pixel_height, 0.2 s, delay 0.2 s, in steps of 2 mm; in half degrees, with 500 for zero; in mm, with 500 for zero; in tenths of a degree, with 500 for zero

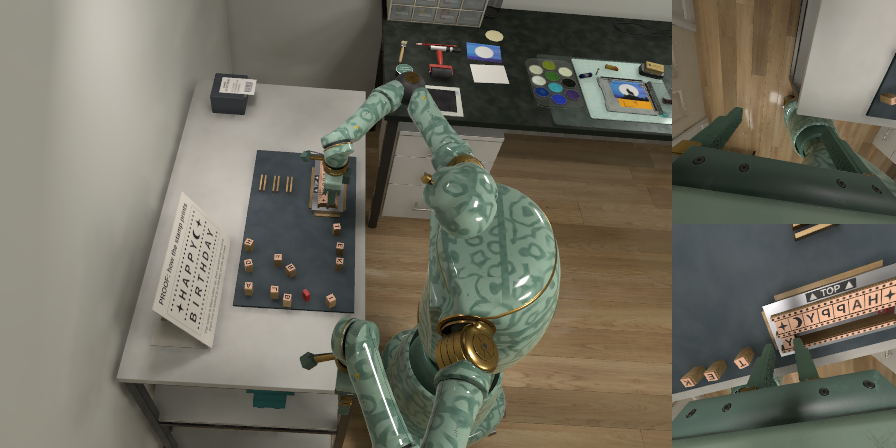R 74 1267 1030, -1 100 0, 10 0 99, 27. L 99 1154 437, 0 100 1, 11 -1 99, 110. Base. Camera 2165, 5 80 59, 100 -7 0

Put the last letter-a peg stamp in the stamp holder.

R312212452499584500500 L344381506 B500500500
